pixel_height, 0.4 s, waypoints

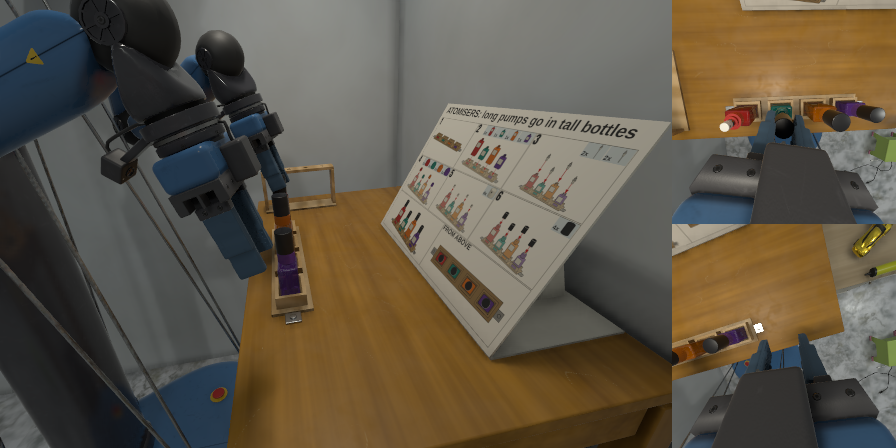R -98 162 306, 30 95 2, 6 0 -100, 41. L -117 160 586, 31 95 -1, -4 0 -100, 26. Base. Camera 315, -2 40 92, 100 5 0

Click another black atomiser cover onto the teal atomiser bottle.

L279190136500500499475 B500500500
